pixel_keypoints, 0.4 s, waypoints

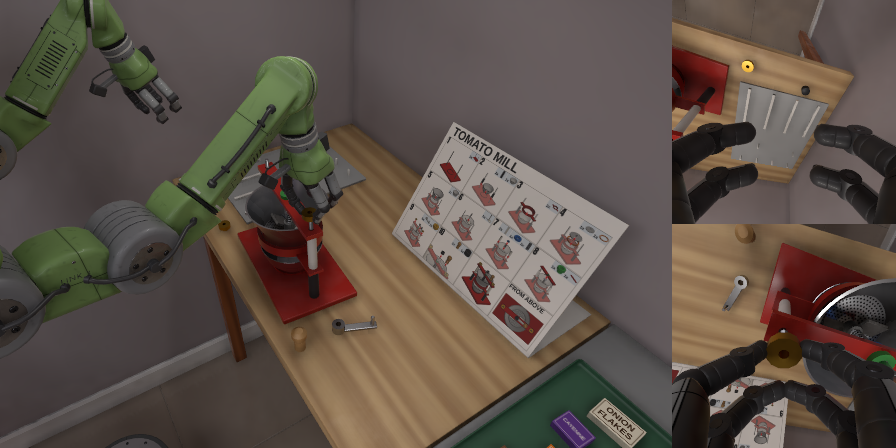R -36 -31 880, 14 67 73, -73 -43 53, 22, tips 19 -19 146, 18 20 146, -18 6 141, -18 -6 141. L -373 -239 1035, 23 56 79, -72 -45 52, 42, tips 18 29 131, 18 -29 131, -18 -28 130, -18 29 130. Base. Camera 794, 0 -76 -65

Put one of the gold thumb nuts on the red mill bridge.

R468400502485480506474470497t500518493i500475490m500490495r500510495 L295264500319326500334340500t500500500i500500500m500500500r500500500 B500500500
